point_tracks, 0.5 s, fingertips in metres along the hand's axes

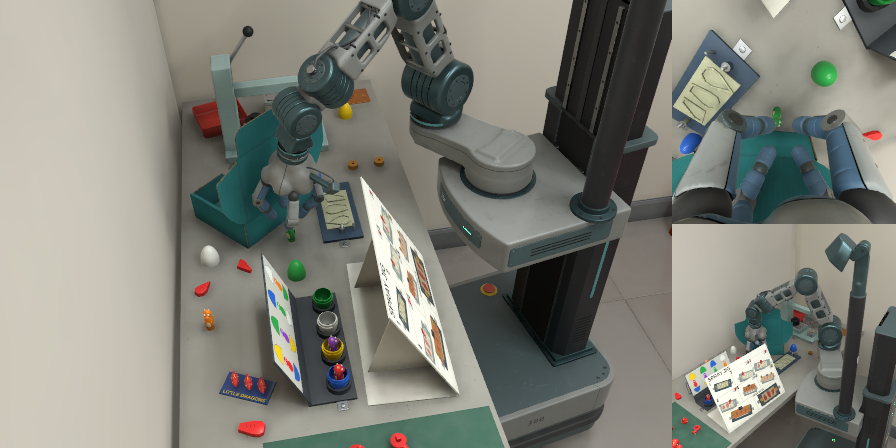R -101 -25 1423, -12 66 74, -98 6 -21, 38, tips 0 -28 158, 28 0 158, 0 28 158, -29 0 158. Base. Camera 1026, -4 -74 -67
0: (290.0, 168.8, 1.334)
1: (299.7, 210.1, 1.429)
2: (271.5, 211.7, 1.417)
3 thumb: (0.000, -0.028, 0.158)
4 index: (0.028, 0.000, 0.158)
5 middle: (0.000, 0.028, 0.158)
6 ring: (-0.029, 0.000, 0.158)
base: (0.000, 0.000, 0.000)

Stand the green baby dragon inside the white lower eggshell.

0: (292.1, 170.7, 1.352)
1: (301.9, 211.3, 1.447)
2: (274.1, 211.2, 1.438)
3 thumb: (0.000, -0.029, 0.158)
4 index: (0.028, 0.000, 0.157)
5 middle: (0.000, 0.029, 0.158)
6 ring: (-0.029, 0.000, 0.157)
